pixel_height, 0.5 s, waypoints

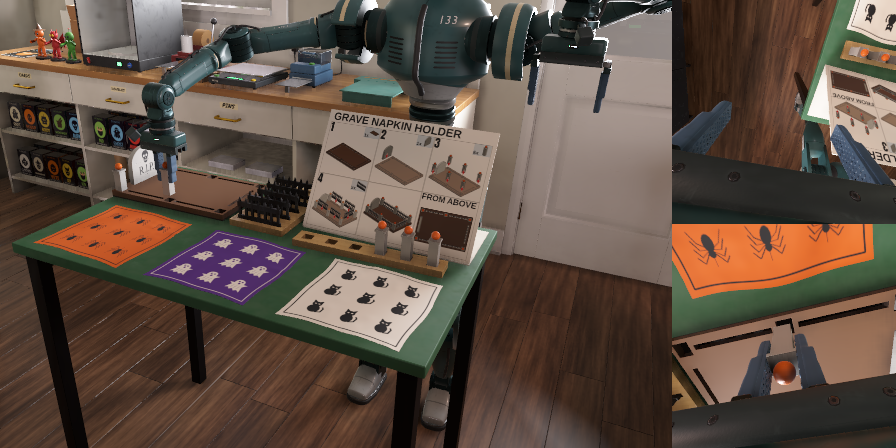R -423 548 1447, 0 100 1, -91 0 42, 25. L 446 261 1144, 0 100 0, -90 0 43, 110. Base. Camera 634, 1 42 91, 100 -2 0

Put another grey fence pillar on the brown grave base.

R166178078500500500475 L563101373 B500500500
